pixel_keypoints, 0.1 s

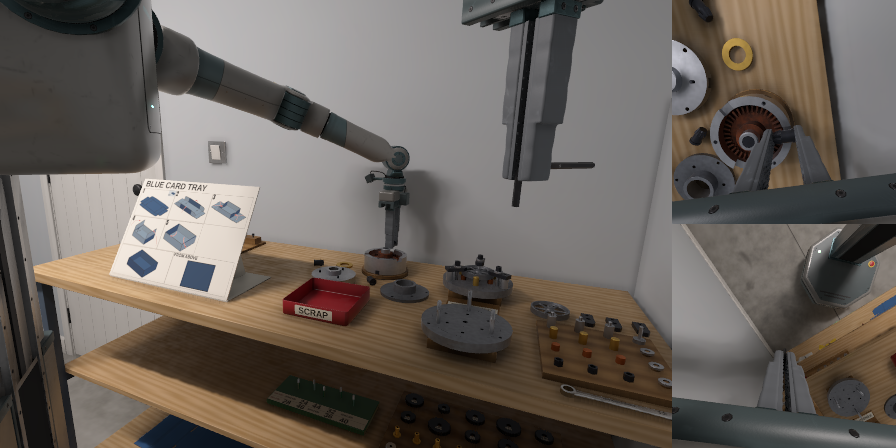R 155 -48 315, -1 98 21, -42 -20 89, 4. L 172 59 1191, -1 98 21, 46 -18 87, 30. Base. Camera 390, 1 -98 -21

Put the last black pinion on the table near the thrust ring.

R707171501699413507678410494 L550458501550514490547517512 B500500500
